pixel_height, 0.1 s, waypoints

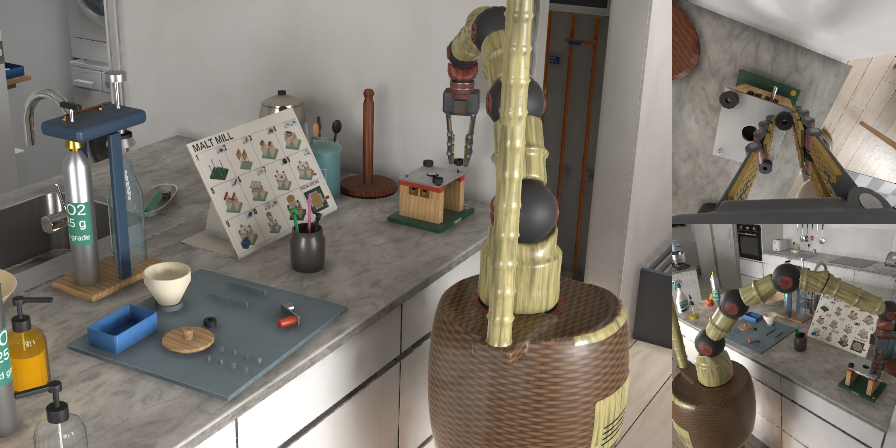R 324 826 2598, 0 100 0, 97 0 -23, 26. Base. Camera 990, 0 36 93, 100 0 0

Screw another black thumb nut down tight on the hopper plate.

R458159157500501500491 B500500500
